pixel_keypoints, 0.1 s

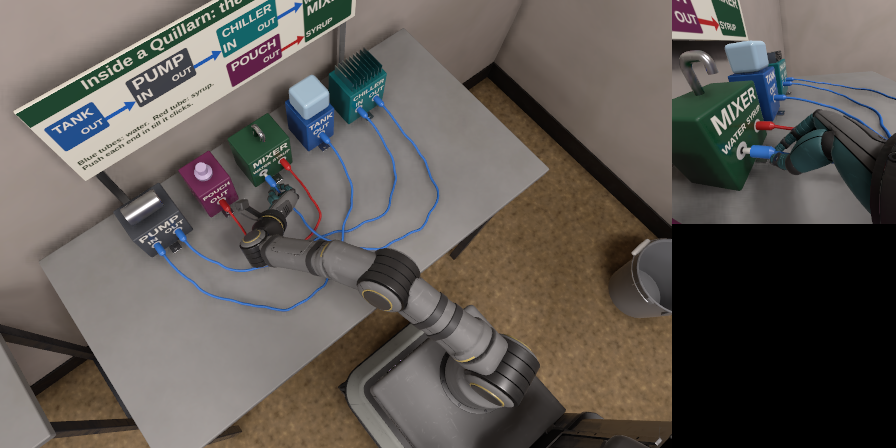R -144 -85 1190, -39 -42 82, 88 -44 19, 0, tips 12 32 104, 13 48 106, 5 37 56. Base. Camera 1139, 2 -35 -94

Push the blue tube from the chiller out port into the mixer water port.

R454472501434446501441440501t501507498i501491497m500500500 B500500500
